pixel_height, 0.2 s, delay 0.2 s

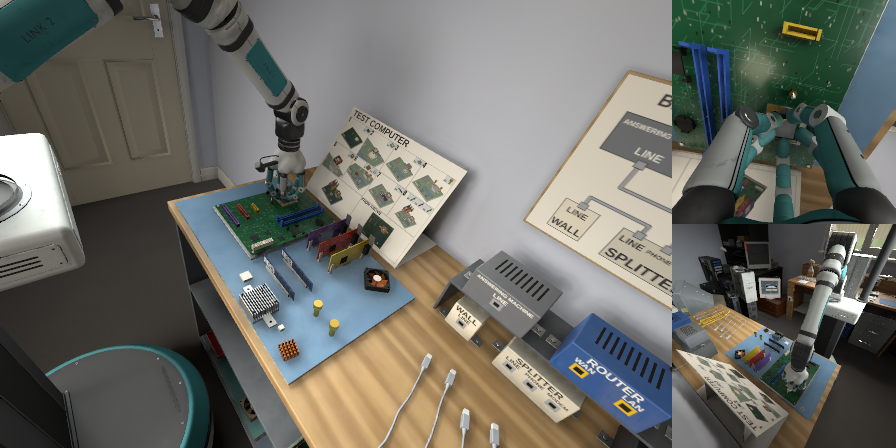R -61 539 777, 2 100 -6, 8 5 100, 26, tips 0 -17 146, 20 -9 147, 13 18 147, -15 18 147, -17 -7 145. Base. Camera 581, 11 62 77, 99 -17 0

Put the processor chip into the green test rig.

R285194041500500500509t500491501i505501500m502503500r499503499l492499501 B500500500
